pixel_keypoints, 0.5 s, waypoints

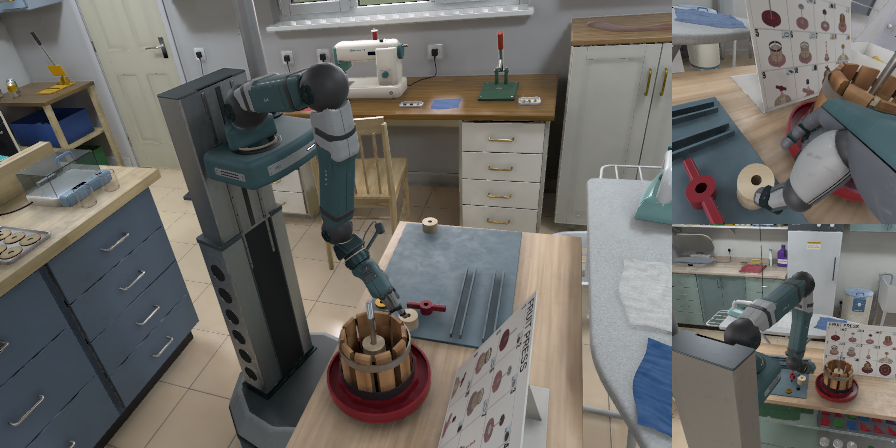R 153 195 1232, 58 65 49, 17 50 -85, 36, tips 15 12 125, 15 82 125, 6 43 74. Base. Camera 1699, -14 -84 -53

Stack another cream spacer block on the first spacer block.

R545594524566623526574647522t500500500i500500500m500500500 B500500500
